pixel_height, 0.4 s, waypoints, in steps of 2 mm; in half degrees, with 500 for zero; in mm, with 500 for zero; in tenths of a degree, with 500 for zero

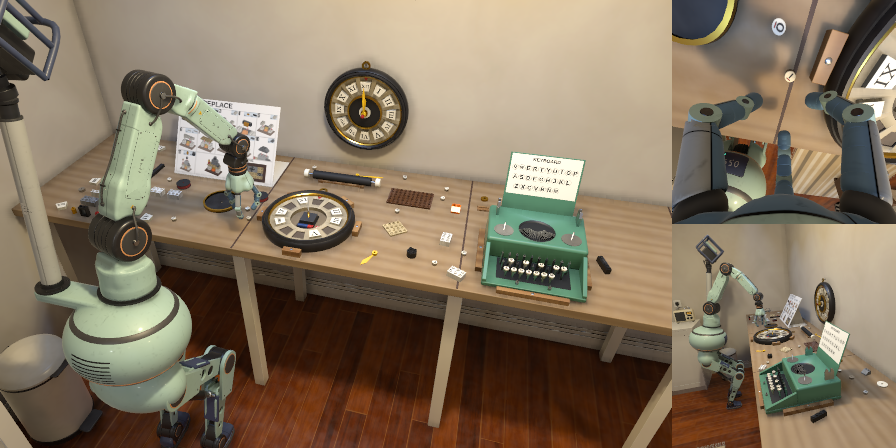R -333 1011 1433, -2 100 0, 84 2 -54, 56, tips 0 -36 146, 31 18 147, -31 18 146. Base. Camera 1858, -1 60 80, 100 2 0

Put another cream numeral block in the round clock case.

R201206423501470500501t500500500i500500500m499500500 B500500500
